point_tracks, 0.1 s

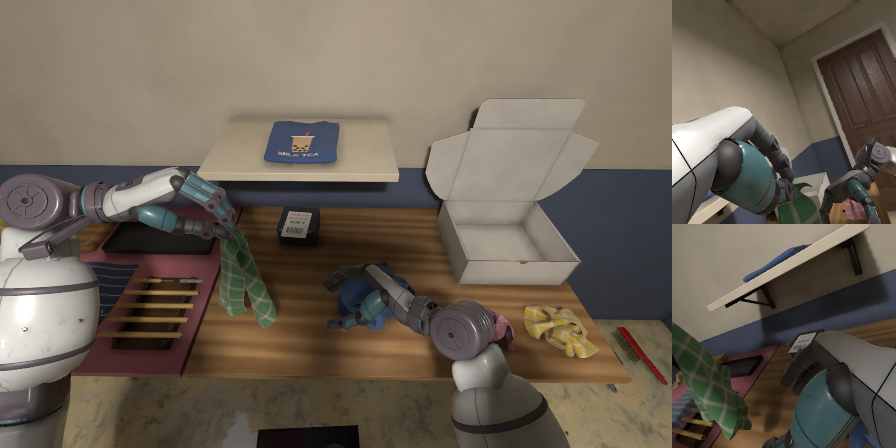R -4 164 630, -86 40 32, -8 -72 69, 70, tips 22 13 153, 30 103 154, 6 103 155. L -193 5 513, 74 49 46, -64 73 24, 0, tips 23 -52 153, 30 -71 154, 6 -62 155. Base. Head 0 43. Camera 1504, 0 -73 -68
0: (385.3, 282.0, 0.591)
1: (334.5, 321.9, 0.599)
2: (331.4, 283.1, 0.661)
3: (0.022, 0.013, 0.153)
4: (0.030, 0.103, 0.154)
5: (0.006, 0.103, 0.155)
10: (148.9, 187.1, 0.457)
11: (218.0, 230.1, 0.515)
12: (224.5, 221.5, 0.511)
13: (0.023, -0.052, 0.153)
14: (0.030, -0.071, 0.154)
15: (0.006, -0.062, 0.155)
base: (0.000, 0.000, 0.000)
head: (-0.001, 0.752)

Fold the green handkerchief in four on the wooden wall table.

0: (389.4, 284.6, 0.588)
1: (335.0, 321.2, 0.592)
2: (334.4, 282.9, 0.658)
5: (0.006, 0.103, 0.154)
10: (144.7, 180.7, 0.448)
11: (217.7, 223.1, 0.504)
12: (223.8, 213.7, 0.499)
13: (0.023, -0.066, 0.148)
14: (0.030, -0.063, 0.151)
15: (0.007, -0.056, 0.152)
head: (-0.003, 0.752)
